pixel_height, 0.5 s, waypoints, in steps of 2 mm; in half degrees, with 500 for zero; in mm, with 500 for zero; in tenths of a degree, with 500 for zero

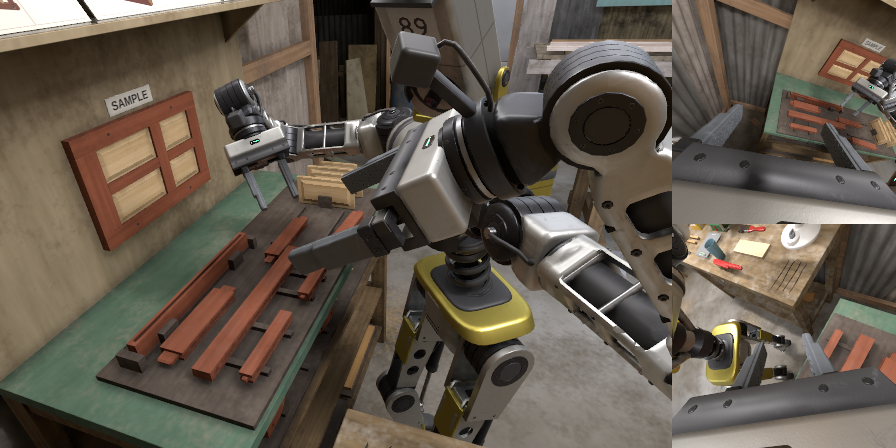R -124 357 702, 38 73 -57, -91 18 -38, 51. L -10 185 325, -78 52 35, 36 -10 93, 110. Base. Camera 1548, -3 51 86, 100 5 0

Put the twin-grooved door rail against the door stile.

R294210548574525505500 L334214681 B500500500
